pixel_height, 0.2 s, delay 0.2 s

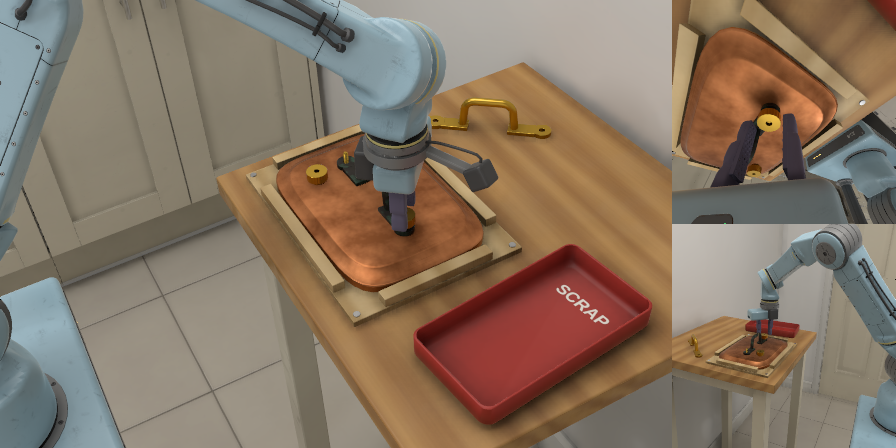R 16 649 727, 0 100 -1, -26 -1 -97, 33. Camera 709, -6 67 74, 100 8 0

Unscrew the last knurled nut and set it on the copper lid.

R401221048500500500482
